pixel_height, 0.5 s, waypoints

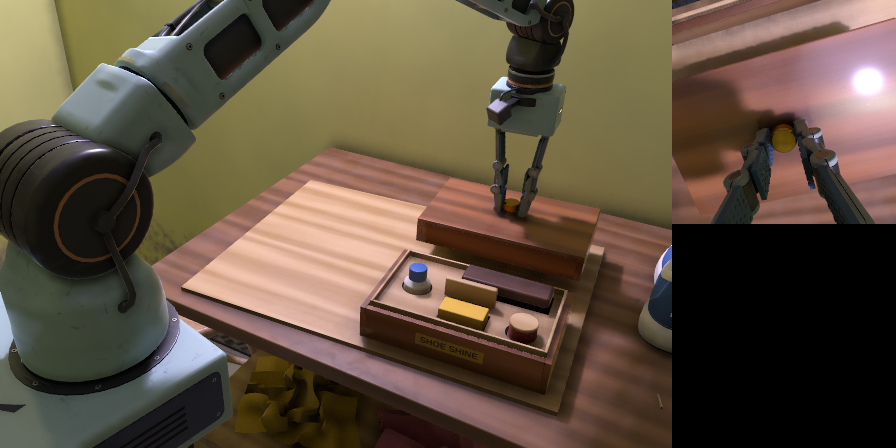R 275 480 899, 1 100 0, -89 1 45, 25. Base. Camera 592, 0 50 86, 100 0 0

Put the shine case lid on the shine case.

R502187174500500500475
